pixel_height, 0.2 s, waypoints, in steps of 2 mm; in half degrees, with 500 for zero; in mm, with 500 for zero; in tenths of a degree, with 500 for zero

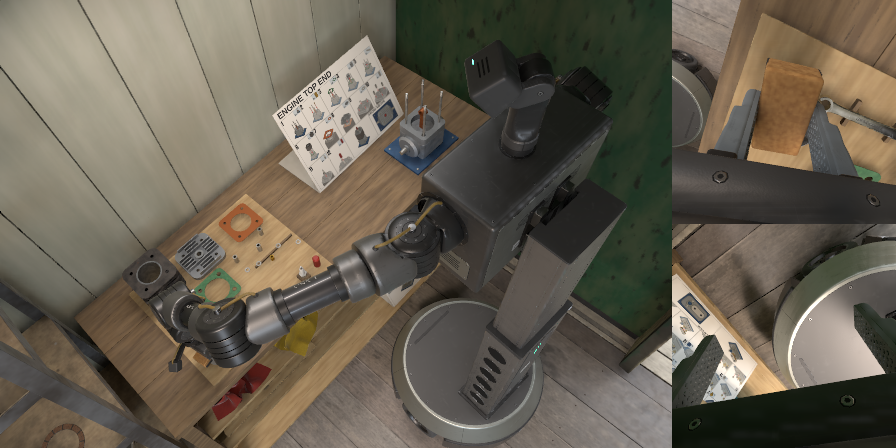R 465 1794 943, 0 100 0, 46 0 -89, 110. L -462 1383 476, 0 100 1, -84 0 54, 39. Base. Camera 2332, -8 85 52, 100 9 0

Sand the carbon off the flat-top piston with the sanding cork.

R514250269500500500500 L215340472500499499490 B500500500
